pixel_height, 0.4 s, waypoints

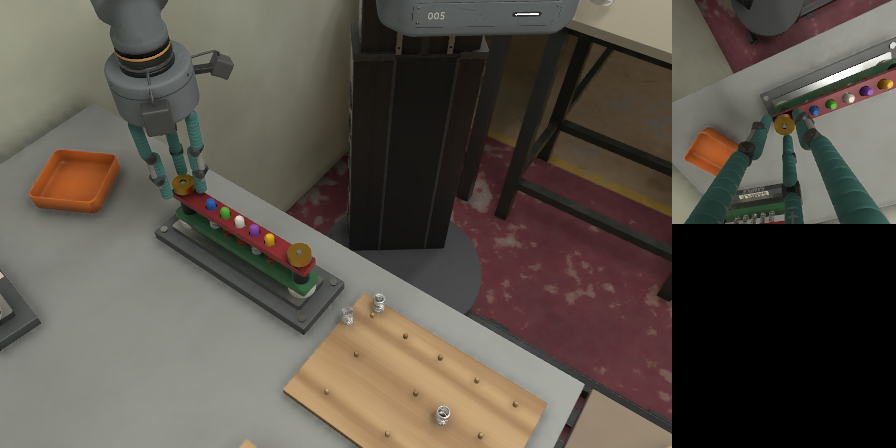R -218 623 598, 1 100 0, 96 -1 -27, 39. Base. Camera 737, 0 77 64, 100 0 0

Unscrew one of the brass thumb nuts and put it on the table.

R181179113500611501500 B500500500
